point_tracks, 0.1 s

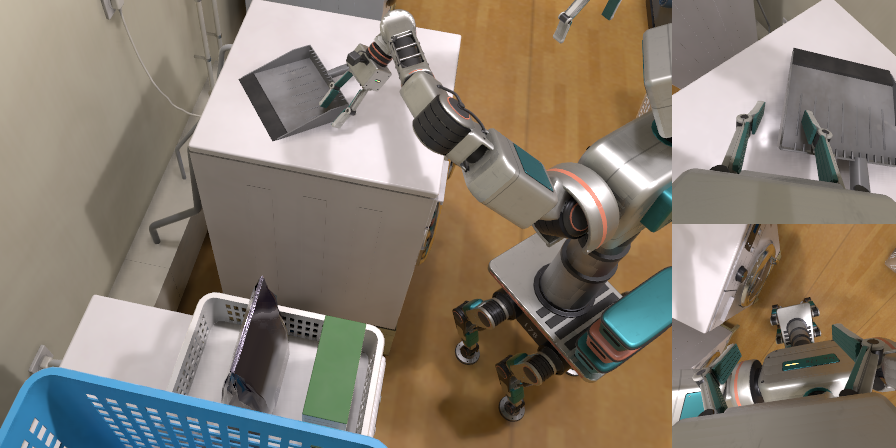R 557 -442 1400, -5 54 84, 84 -44 33, 144. L -8 -290 1593, -59 63 50, -42 -77 47, 65. Camera 2313, 5 -54 -84
0: (603.4, -18.6, 1.299)
1: (555.6, 39.9, 1.372)
2: (606.7, 15.7, 1.427)
10: (360.4, 75.5, 1.533)
11: (324.9, 99.2, 1.613)
12: (338.8, 122.0, 1.573)

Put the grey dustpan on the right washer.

0: (603.6, -18.7, 1.299)
1: (555.7, 39.8, 1.372)
2: (606.8, 15.6, 1.427)
10: (370.9, 59.0, 1.502)
11: (334.1, 84.0, 1.582)
12: (348.6, 106.8, 1.542)
